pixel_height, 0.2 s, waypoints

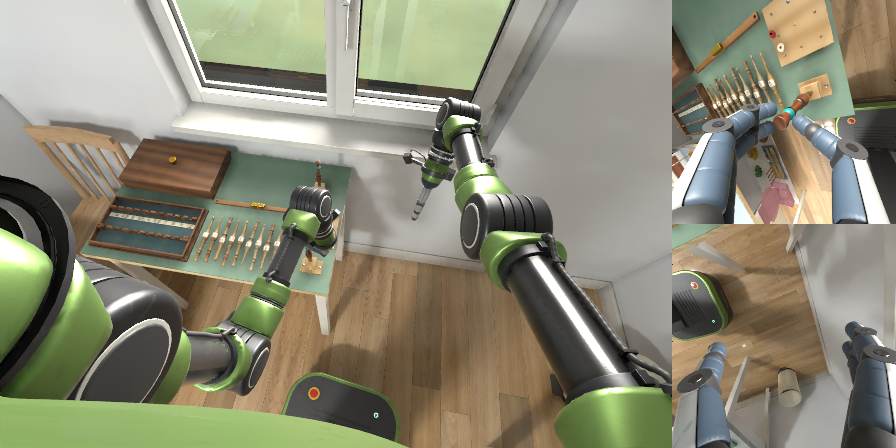R 244 747 533, 2 100 9, 43 -9 90, 126, tips 0 -75 146, 12 74 147, -12 74 147. L -80 848 431, -33 91 26, 71 42 -56, 17, tips 0 18 145, 12 -16 147, -12 -17 146. Camera 1034, 0 86 50, 100 0 0

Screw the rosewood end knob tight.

R423193287 L308242186500426499501t500500500i500501500m500501500
